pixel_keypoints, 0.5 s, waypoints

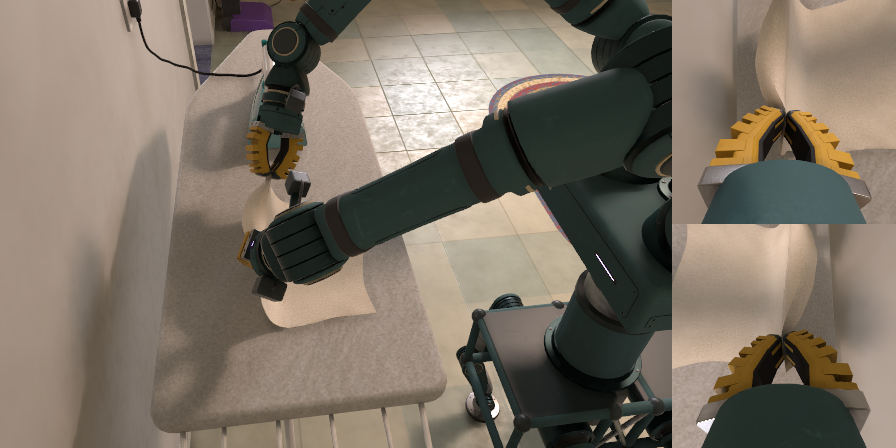R -106 -85 891, -21 98 3, -86 -17 -48, 2. L -94 47 748, -34 14 93, 89 37 26, 2. Camera 1514, 0 -73 -68

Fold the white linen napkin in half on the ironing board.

R476311514465422515454417504 L492545510469562508455543509
